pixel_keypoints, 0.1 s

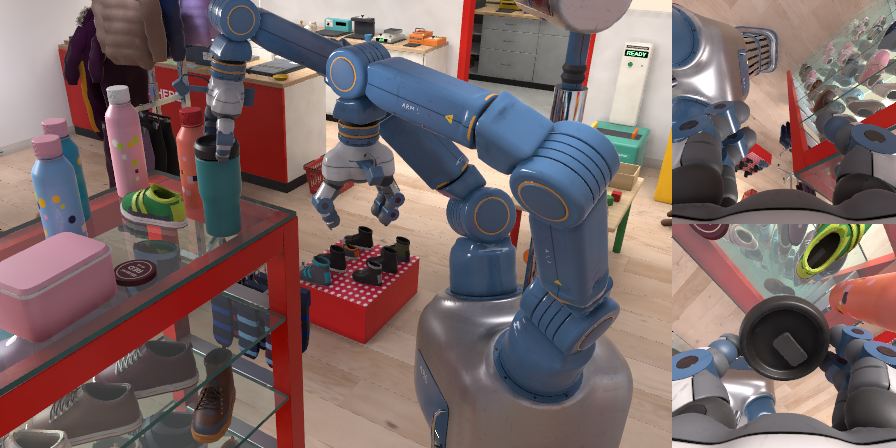R -207 -150 1129, -18 89 42, -24 -46 86, 73, tips 0 -49 116, 15 48 118, -15 46 117. L 33 -19 965, 0 89 45, -95 15 -29, 58, tips 0 41 115, 15 -40 117, -16 -39 118. Camera 2033, 0 -89 -45

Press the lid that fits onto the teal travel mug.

R390278500386388507383365495t500506500i498493500m502497500 L523369500499485501543475500t500500500i500499500m500500500
